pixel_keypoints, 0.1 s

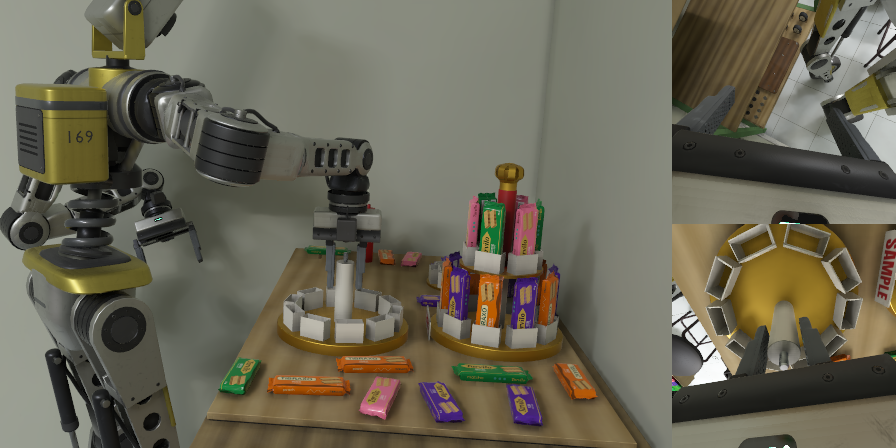R 15 95 1207, -4 98 20, 100 5 -4, 36. L -366 92 1605, 34 88 -33, -94 32 -12, 110. Base. Camera 1292, 4 -98 -20

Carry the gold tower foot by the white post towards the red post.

R511479500491581499524584501 L324490500 B500500500
